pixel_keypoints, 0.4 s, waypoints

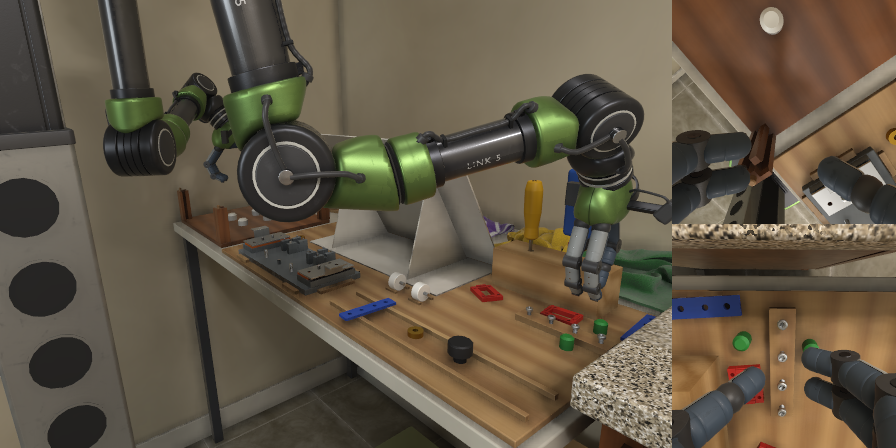R 348 79 614, 3 96 28, -76 21 -62, 25, tips 0 -22 145, 12 21 146, -12 21 146. L -264 -111 1179, 4 96 27, 99 -1 -12, 40, tips 0 29 129, 12 -28 131, -12 -28 131. Base. Camera 366, -5 -96 -28

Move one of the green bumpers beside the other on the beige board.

R775499564774611558756627562t500500500i500500500m500500500 L393365500407435500388435500t500500500i500500500m500500500 B500500500
